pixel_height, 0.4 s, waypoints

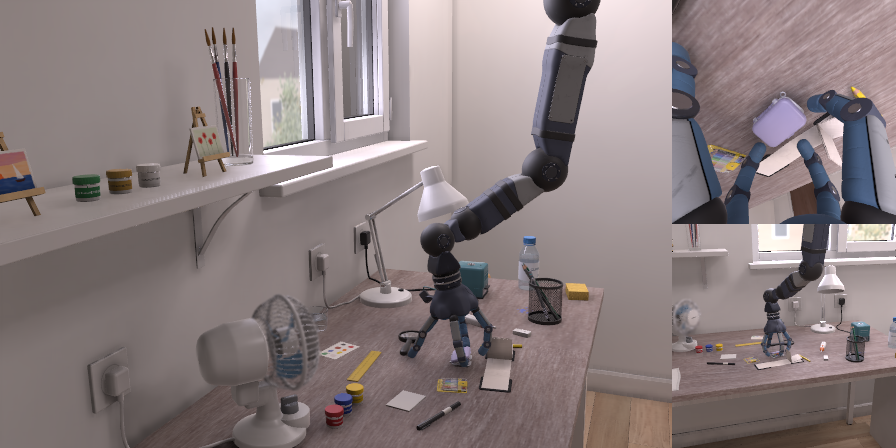R 259 574 1369, 23 97 -5, 95 -23 -23, 133, tips 0 -113 130, 47 -1 146, 0 35 147, -45 -1 147. Base. Camera 599, -1 20 98, 100 3 0

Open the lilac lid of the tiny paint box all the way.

R464351023501500504499t500500500i496501501m500500500r501500500 B500500500
